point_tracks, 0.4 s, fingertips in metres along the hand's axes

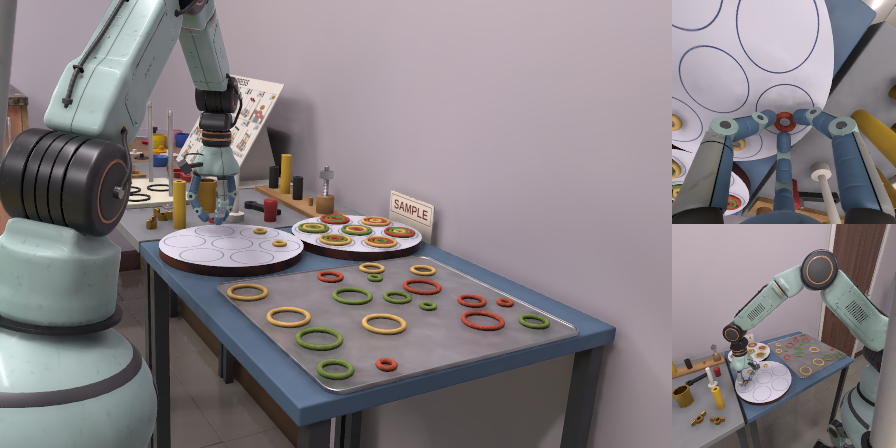R -251 -17 1403, -6 96 26, -45 -26 85, 24, tips 0 -19 146, 18 10 146, -18 10 146. Base. Camera 419, 5 -96 -26
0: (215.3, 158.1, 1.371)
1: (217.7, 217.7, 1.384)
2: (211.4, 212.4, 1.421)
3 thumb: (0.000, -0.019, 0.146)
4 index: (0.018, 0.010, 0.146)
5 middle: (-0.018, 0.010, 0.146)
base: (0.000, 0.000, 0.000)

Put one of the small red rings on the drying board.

0: (214.7, 166.5, 1.375)
1: (215.9, 224.8, 1.394)
2: (211.8, 221.3, 1.419)
3 thumb: (0.000, -0.016, 0.145)
4 index: (0.014, 0.009, 0.145)
5 middle: (-0.015, 0.008, 0.145)
